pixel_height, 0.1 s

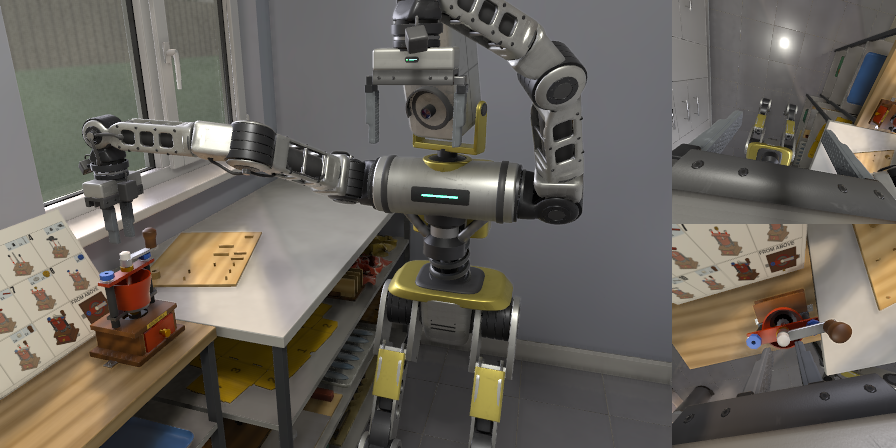R -448 369 1024, 0 100 0, 36 0 93, 31. L 109 138 766, 0 100 0, -93 0 36, 110. Base. Camera 624, -1 33 94, 100 3 0

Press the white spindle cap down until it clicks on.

R123218289500500500509 L414135485 B500500500
